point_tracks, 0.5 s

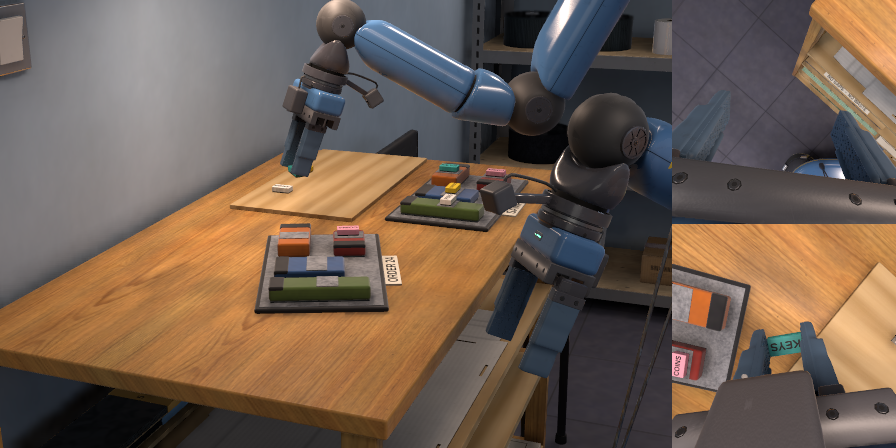R -62 -93 1584, -31 92 23, -43 -35 83, 31. L 182 118 1015, -35 92 16, -16 -23 96, 94. Base. Camera 512, -2 -95 -31
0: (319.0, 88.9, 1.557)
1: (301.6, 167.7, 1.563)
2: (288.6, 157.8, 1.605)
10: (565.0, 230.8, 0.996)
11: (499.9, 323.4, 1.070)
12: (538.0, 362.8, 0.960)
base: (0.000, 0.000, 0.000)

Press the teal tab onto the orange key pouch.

0: (314.7, 94.0, 1.522)
1: (301.8, 174.7, 1.528)
2: (283.4, 167.6, 1.551)
10: (565.1, 230.7, 0.996)
11: (499.9, 323.3, 1.070)
12: (538.1, 362.7, 0.960)
